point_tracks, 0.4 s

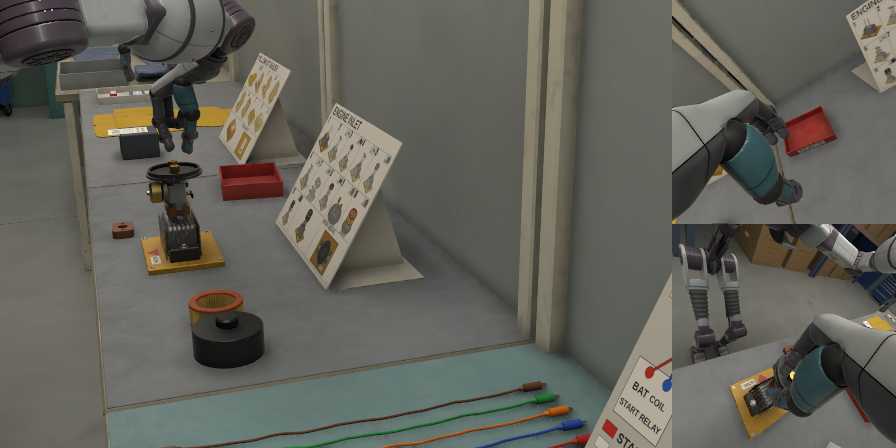R -297 -154 1676, 2 96 28, -81 -15 57, 11, tips 22 36 153, 23 80 155, 8 54 93. L -450 -366 2144, 3 95 32, -95 12 -28, 70, tips 21 -13 153, 34 -103 155, 9 -103 154. Base. Camera 628, -3 -95 -31
0: (172.6, 77.4, 1.643)
1: (183.1, 142.1, 1.667)
2: (171.6, 140.6, 1.685)
3: (0.022, 0.036, 0.153)
4: (0.023, 0.080, 0.155)
5: (0.008, 0.054, 0.093)
10: (143.6, 20.6, 2.106)
11: (129.4, 72.7, 2.131)
12: (167.1, 70.0, 2.157)
13: (0.021, -0.013, 0.153)
14: (0.034, -0.103, 0.155)
15: (0.009, -0.103, 0.154)
base: (0.000, 0.000, 0.000)

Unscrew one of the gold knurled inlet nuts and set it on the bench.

0: (166.2, 63.0, 1.682)
1: (171.3, 127.0, 1.706)
2: (171.1, 123.8, 1.734)
10: (143.4, 20.6, 2.106)
11: (129.1, 72.7, 2.131)
12: (167.0, 69.9, 2.157)
13: (0.022, -0.012, 0.153)
